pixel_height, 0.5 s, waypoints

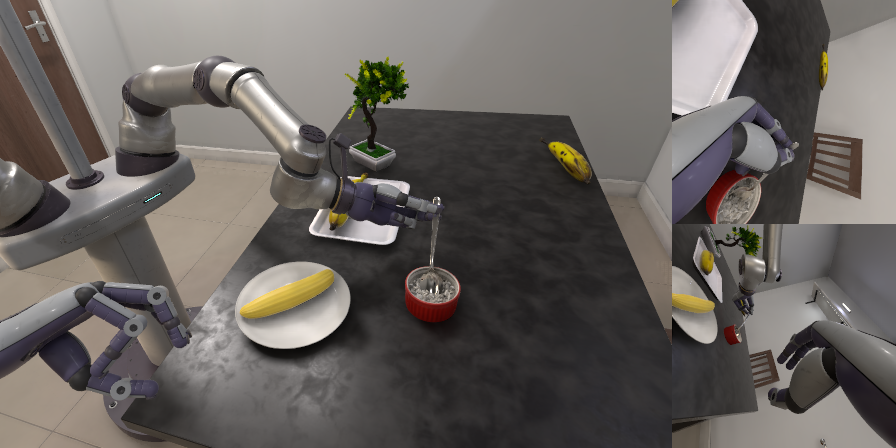R -202 336 237, 80 58 -14, 51 -54 67, 41, tips 16 23 136, 25 80 138, 5 80 138, -11 31 88. L 147 398 568, 90 0 -43, -32 -68 -66, 0, tips 17 -46 136, 23 -58 138, 5 -57 137, -11 -28 70. Camera 523, -4 59 80, 100 6 0

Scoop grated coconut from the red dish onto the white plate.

R146375184500504500499t500499500i500499500r500500500 L426218097475486511500t504470484i498520491m500513493r500500500
